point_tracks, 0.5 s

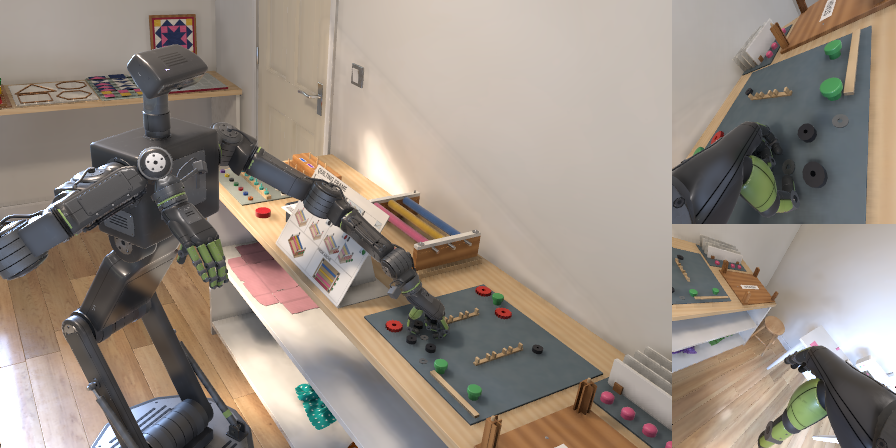R -269 89 1342, -6 90 44, 81 30 -51, 96, tips 15 -12 123, 21 106 124, 4 106 125, -13 107 122, -28 104 102. L 241 303 1800, -7 90 44, -96 -18 23, 19, tips 17 -23 107, 17 -71 108, 6 -44 74, -10 -41 66, -22 -39 60. Base. Camera 1857, 6 -90 -44
0: (198.7, 213.2, 1.289)
1: (180.6, 257.9, 1.371)
2: (221.4, 277.3, 1.312)
3: (0.015, -0.012, 0.123)
4: (0.021, 0.106, 0.124)
5: (0.004, 0.106, 0.125)
6: (-0.013, 0.107, 0.122)
7: (-0.028, 0.104, 0.102)
10: (430.4, 298.0, 1.747)
11: (417.6, 334.4, 1.804)
12: (431.9, 337.6, 1.795)
13: (0.017, -0.023, 0.107)
14: (0.017, -0.071, 0.108)
15: (0.006, -0.044, 0.074)
16: (-0.010, -0.041, 0.066)
17: (-0.022, -0.039, 0.060)
base: (0.000, 0.000, 0.000)

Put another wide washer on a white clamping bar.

0: (198.6, 213.1, 1.289)
1: (180.6, 257.9, 1.371)
2: (221.4, 277.3, 1.312)
10: (430.1, 301.0, 1.752)
11: (417.3, 337.2, 1.808)
12: (431.5, 340.3, 1.800)
17: (-0.021, -0.038, 0.059)
